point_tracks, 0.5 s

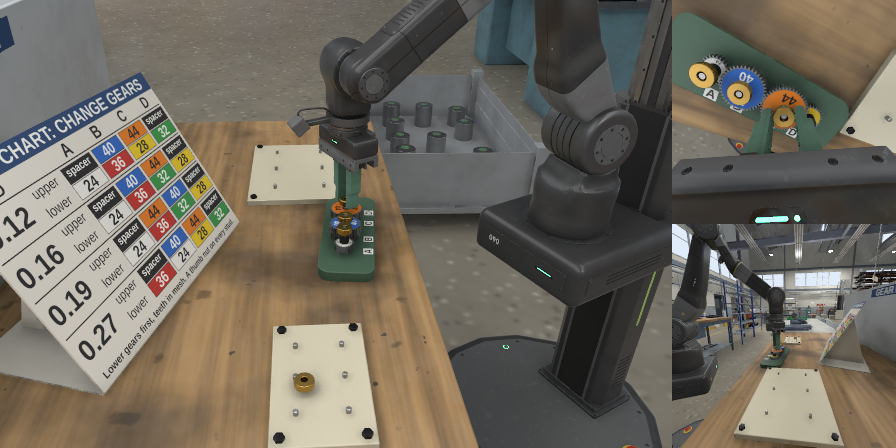R 19 -46 992, 0 86 51, -52 -43 74, 23. Camera 529, 0 -86 -50
0: (346.8, 129.7, 0.931)
1: (352.8, 201.2, 0.976)
2: (339.2, 191.1, 1.007)

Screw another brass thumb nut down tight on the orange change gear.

0: (346.8, 130.0, 0.931)
1: (355.5, 203.2, 0.970)
2: (336.8, 189.7, 1.013)
